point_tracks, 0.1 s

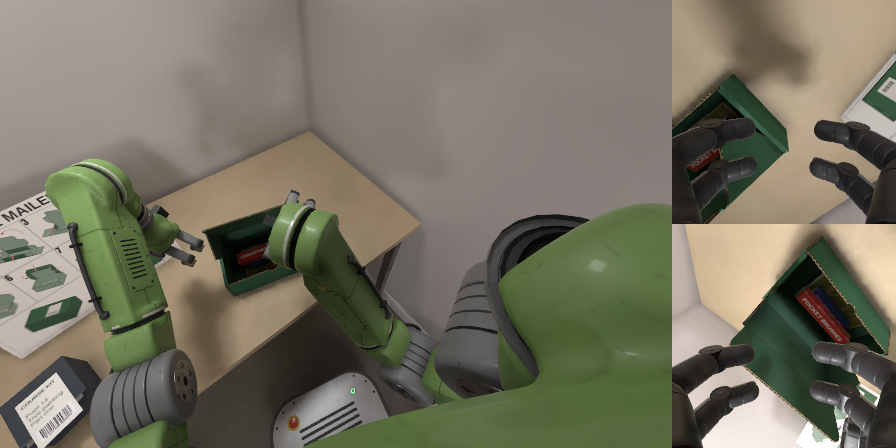R -103 6 564, -27 -5 96, -38 92 -5, 44, tips 18 -30 130, 18 30 131, -18 30 131, -18 -30 131. L -364 67 614, -1 46 89, -96 -24 11, 45, tips 18 31 131, 18 -30 131, -18 -30 131, -18 30 131. Base. Camera 716, 0 -59 -81
0: (293.2, 230.0, 0.449)
1: (292.8, 211.8, 0.566)
2: (281.1, 239.4, 0.562)
3: (0.018, -0.030, 0.130)
4: (0.018, 0.030, 0.131)
5: (-0.018, 0.030, 0.131)
6: (-0.018, -0.030, 0.131)
10: (146.8, 228.8, 0.508)
11: (166.5, 248.2, 0.618)
12: (191.4, 255.1, 0.611)
13: (0.018, 0.031, 0.131)
14: (0.018, -0.030, 0.131)
15: (-0.018, -0.030, 0.131)
16: (-0.018, 0.030, 0.131)
base: (0.000, 0.000, 0.000)

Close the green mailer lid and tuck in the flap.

0: (278.3, 228.8, 0.433)
1: (276.5, 207.8, 0.547)
2: (272.4, 238.3, 0.550)
10: (137.0, 223.9, 0.517)
11: (160.7, 242.3, 0.630)
12: (180.9, 256.5, 0.611)
13: (0.018, 0.033, 0.132)
14: (0.018, -0.034, 0.133)
15: (-0.018, -0.034, 0.133)
16: (-0.018, 0.034, 0.133)
